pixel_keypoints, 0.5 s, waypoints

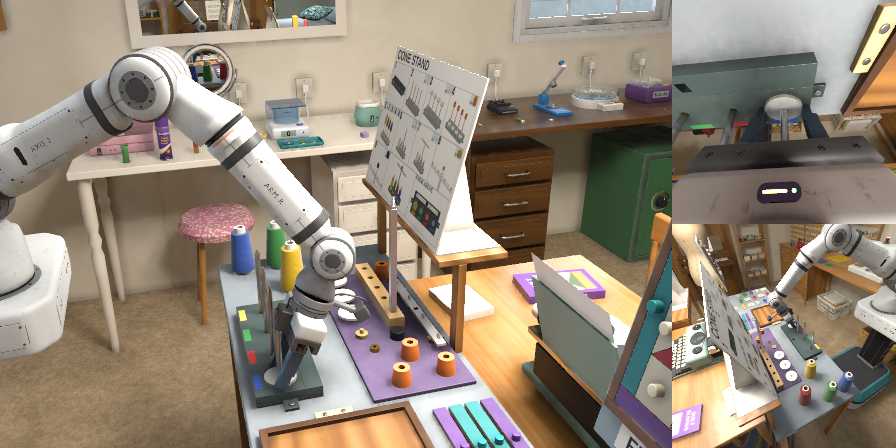R -93 243 1064, -39 88 26, 25 37 -90, 49. Camera 671, -3 -92 -39

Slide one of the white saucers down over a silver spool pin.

R471626500439697506448739494
